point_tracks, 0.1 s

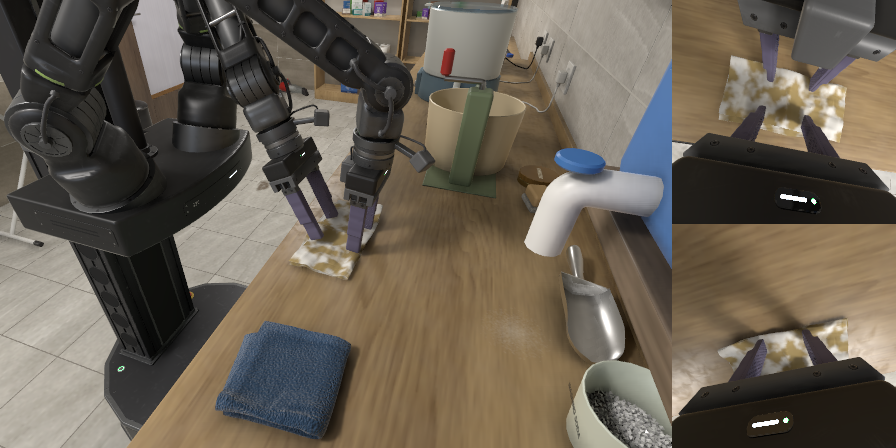R 44 16 667, -9 80 60, -36 54 -76, 62. L -24 -4 686, 40 83 39, -36 53 -77, 62. Camera 1296, 2 -82 -58
0: (369.1, 172.9, 0.595)
1: (366.2, 219.5, 0.698)
2: (352.0, 245.2, 0.635)
10: (292.7, 162.3, 0.640)
11: (312.9, 233.0, 0.655)
12: (330.2, 209.2, 0.718)

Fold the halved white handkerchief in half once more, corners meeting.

0: (368.0, 176.2, 0.599)
1: (365.2, 223.3, 0.699)
2: (352.2, 246.8, 0.641)
10: (292.6, 165.7, 0.643)
11: (313.7, 234.7, 0.660)
12: (329.5, 212.9, 0.718)
